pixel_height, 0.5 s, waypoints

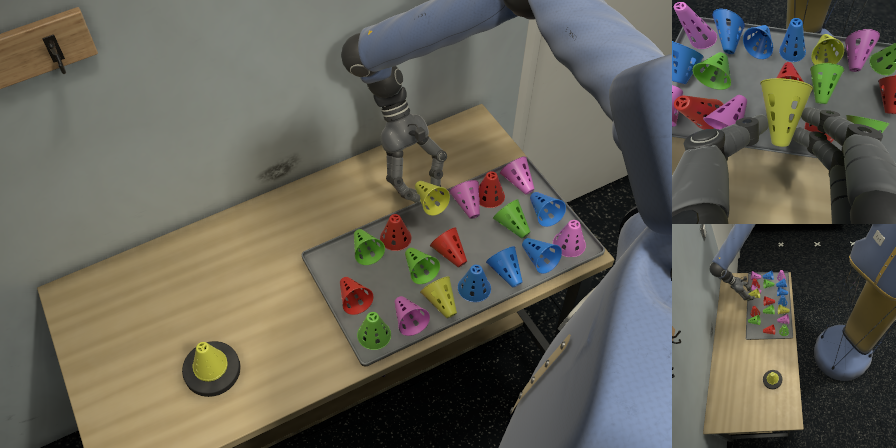R 86 1450 1168, 29 82 -48, -86 0 -51, 35, tips 0 -31 176, 15 32 178, -15 22 177. Base. Camera 1570, -6 80 59, 100 8 0

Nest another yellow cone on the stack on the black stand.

R359219164539482545485t500508498i500494498m500494498
